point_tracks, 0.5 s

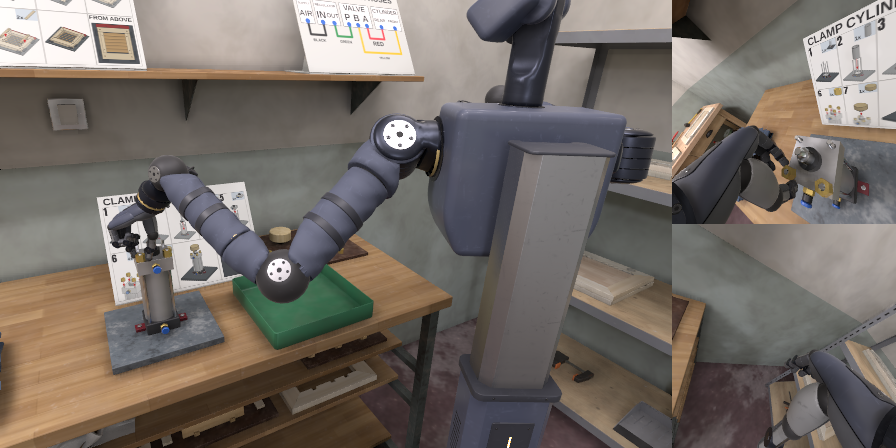R 422 -194 1299, -4 93 37, 5 -37 93, 96, tips 15 -12 123, 21 106 124, 4 106 125, -13 107 122, -28 104 102. L -432 65 926, -4 93 36, 97 12 -21, 12, tips 15 -27 124, 15 -63 125, 6 -43 74, -10 -40 66, -21 -39 59. Camera 647, 4 -93 -37
0: (477.6, 120.7, 1.255)
1: (476.3, 164.7, 1.245)
2: (466.7, 156.1, 1.353)
3: (0.015, -0.012, 0.123)
4: (0.021, 0.106, 0.124)
5: (0.004, 0.106, 0.125)
6: (-0.013, 0.107, 0.122)
7: (-0.028, 0.104, 0.102)
10: (131.7, 200.9, 0.882)
11: (145.4, 253.5, 0.923)
12: (132.9, 251.5, 0.929)
13: (0.015, -0.027, 0.124)
14: (0.015, -0.063, 0.125)
15: (0.006, -0.043, 0.074)
16: (-0.010, -0.040, 0.066)
17: (-0.021, -0.039, 0.059)

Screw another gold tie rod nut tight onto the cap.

0: (477.6, 120.7, 1.254)
1: (476.3, 164.6, 1.245)
2: (466.7, 156.1, 1.353)
10: (131.5, 199.1, 0.880)
11: (145.6, 252.0, 0.920)
12: (132.4, 250.0, 0.927)
13: (0.015, -0.026, 0.124)
14: (0.015, -0.067, 0.125)
16: (-0.010, -0.040, 0.065)
17: (-0.021, -0.039, 0.058)
